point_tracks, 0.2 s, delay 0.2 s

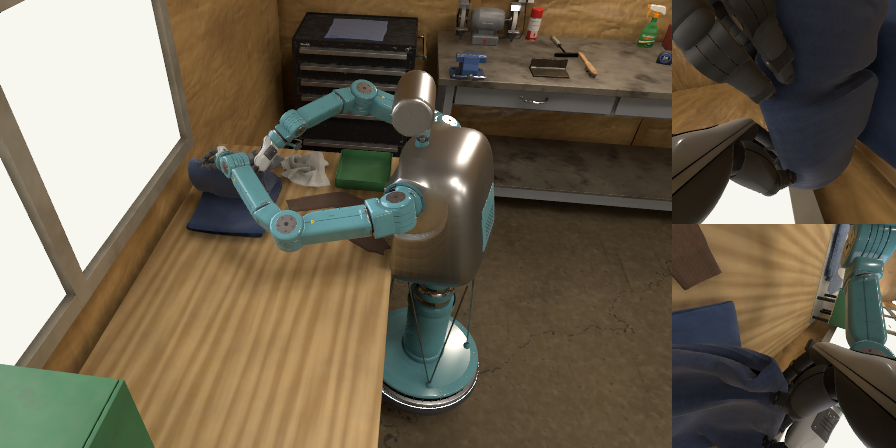R -300 -179 1671, -81 25 53, -15 78 -60, 2, tips 17 40 123, 21 58 125, 2 56 125. L -430 -193 1687, -82 26 51, -16 76 -63, 1, tips 13 -40 124, 21 -57 125, 4 -55 124. Base. Camera 1979, 1 -77 -64
0: (270.6, 156.5, 1.608)
1: (244.0, 165.7, 1.678)
2: (242.2, 170.6, 1.665)
3: (0.017, 0.040, 0.123)
4: (0.021, 0.058, 0.125)
5: (0.002, 0.056, 0.125)
10: (230.3, 152.2, 1.626)
11: (203.3, 166.5, 1.680)
12: (205.4, 162.1, 1.694)
13: (0.013, -0.040, 0.124)
14: (0.021, -0.057, 0.125)
15: (0.004, -0.055, 0.124)
base: (0.000, 0.000, 0.000)

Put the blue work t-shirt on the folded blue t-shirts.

0: (269.7, 172.1, 1.611)
1: (243.2, 180.5, 1.681)
2: (241.6, 185.1, 1.669)
3: (0.020, 0.074, 0.104)
4: (0.019, 0.032, 0.112)
5: (0.004, 0.043, 0.118)
10: (229.4, 167.5, 1.628)
11: (202.6, 181.0, 1.684)
12: (204.5, 176.6, 1.697)
13: (0.017, -0.056, 0.118)
14: (0.020, -0.045, 0.121)
15: (0.004, -0.051, 0.123)
